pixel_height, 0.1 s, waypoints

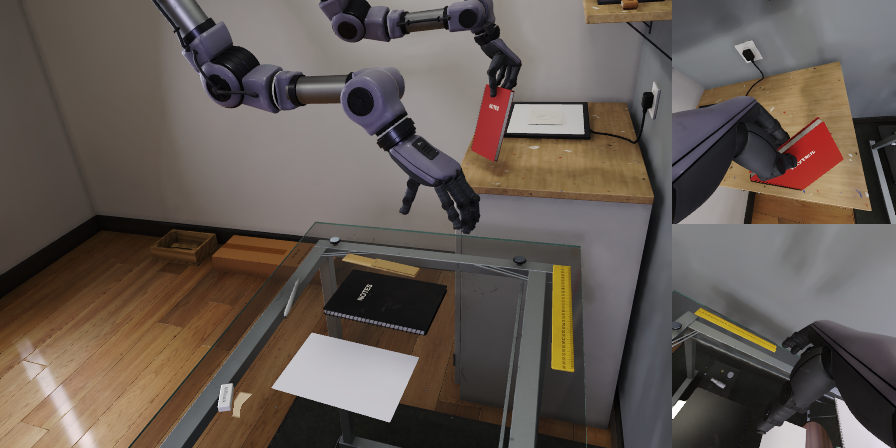R 127 413 783, 0 100 0, 86 0 -51, 96, tips 15 -12 123, 26 105 124, 5 106 125, -16 106 122, -40 102 103. L 393 394 1395, -24 96 -18, -96 -26 -12, 7, tips 16 -32 124, 21 -54 126, 5 -53 125, -11 -51 121, -28 -49 109. Base. Camera 603, -5 47 88, 99 10 0

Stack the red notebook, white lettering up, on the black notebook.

R437212190 L492093211495478513493t504464482i498524488m500509495r500503499l500501500 B500500500
